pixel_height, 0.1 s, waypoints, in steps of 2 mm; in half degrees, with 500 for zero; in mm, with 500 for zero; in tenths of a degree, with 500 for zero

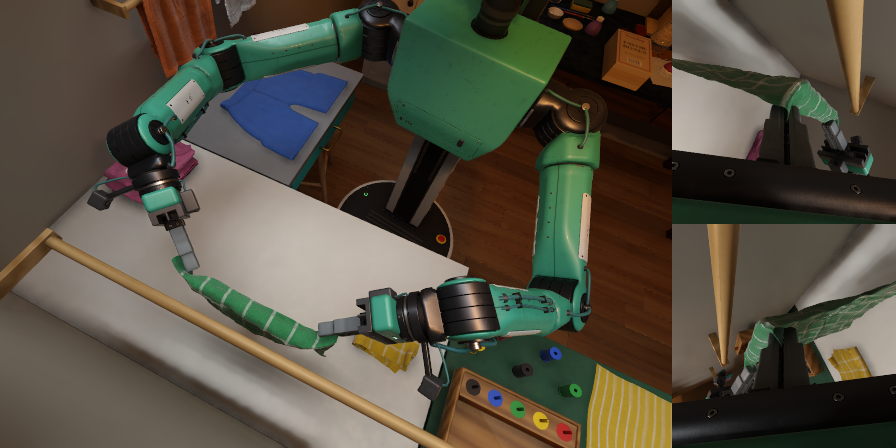R -191 546 223, 38 52 -76, -25 86 46, 2. L 37 548 120, -85 52 -3, -52 -85 -3, 2. Base. Camera 1664, 8 87 49, 100 -9 0

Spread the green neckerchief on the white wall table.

R190262559500500500502 L327329558500500500502 B500500500
